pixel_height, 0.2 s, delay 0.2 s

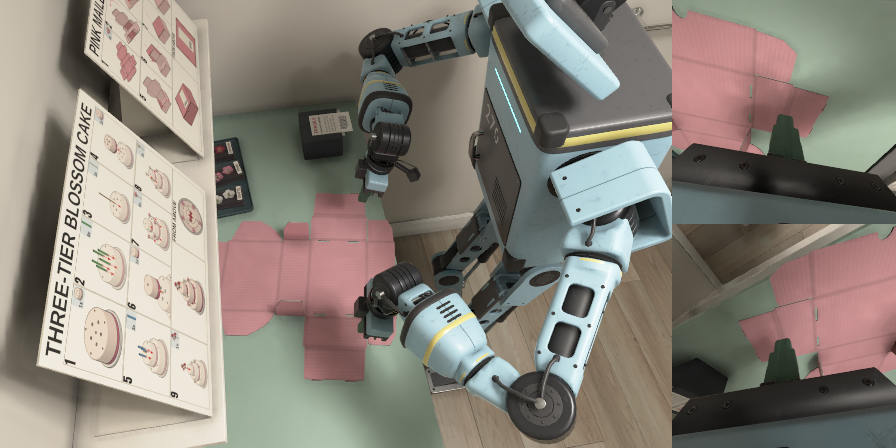R 63 1083 820, -26 97 -2, -4 -4 -100, 0. L 54 1084 473, -26 96 3, -4 2 -100, 0. Base. Camera 1184, 0 83 56, 100 0 0

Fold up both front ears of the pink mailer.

R377190099503500493500 L380336099497501493501
